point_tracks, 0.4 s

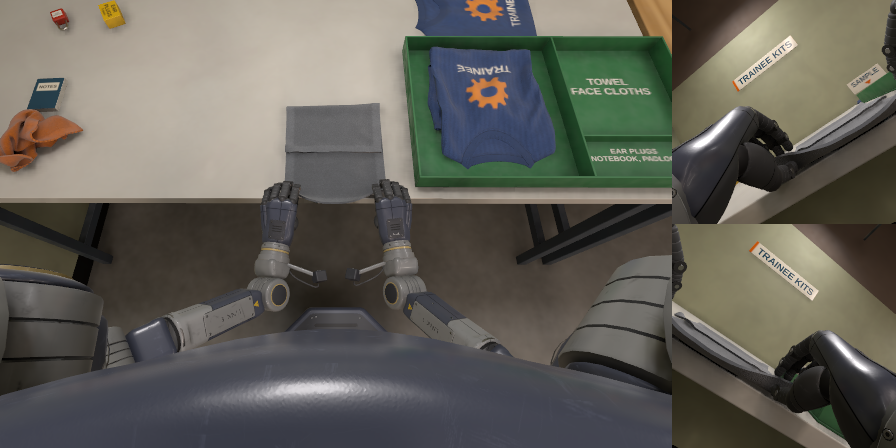R 97 -73 771, -10 -60 79, -7 -79 -61, 11, tips 15 34 125, 21 59 126, 4 61 126, -13 58 122, -27 61 109. L -96 -70 768, 10 -61 79, -6 79 61, 13, tips 16 -33 124, 21 -61 125, 4 -59 125, -13 -58 122, -28 -60 109. Base. Head 0 69. Camera 719, 0 -36 -93
0: (388.3, 222.7, 0.676)
1: (376.7, 197.3, 0.780)
2: (376.8, 186.1, 0.761)
3: (0.015, 0.034, 0.125)
4: (0.021, 0.059, 0.126)
5: (0.004, 0.061, 0.126)
6: (-0.013, 0.058, 0.122)
7: (-0.027, 0.061, 0.109)
10: (282.0, 224.5, 0.674)
11: (294.0, 198.9, 0.778)
12: (293.8, 187.1, 0.758)
13: (0.016, -0.033, 0.124)
14: (0.021, -0.061, 0.125)
15: (0.004, -0.059, 0.125)
16: (-0.013, -0.058, 0.122)
17: (-0.028, -0.060, 0.109)
base: (0.000, 0.000, 0.000)
head: (0.000, 1.199)

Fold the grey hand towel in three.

0: (388.1, 223.9, 0.678)
1: (376.5, 196.6, 0.779)
2: (376.6, 189.2, 0.767)
3: (0.015, 0.042, 0.125)
4: (0.021, 0.050, 0.126)
5: (0.004, 0.051, 0.126)
6: (-0.013, 0.050, 0.122)
7: (-0.028, 0.051, 0.110)
10: (282.0, 225.8, 0.677)
11: (294.2, 198.3, 0.778)
12: (294.0, 190.4, 0.765)
13: (0.015, -0.037, 0.124)
14: (0.021, -0.055, 0.125)
15: (0.004, -0.051, 0.125)
16: (-0.013, -0.049, 0.121)
17: (-0.027, -0.052, 0.109)
head: (0.001, 1.197)
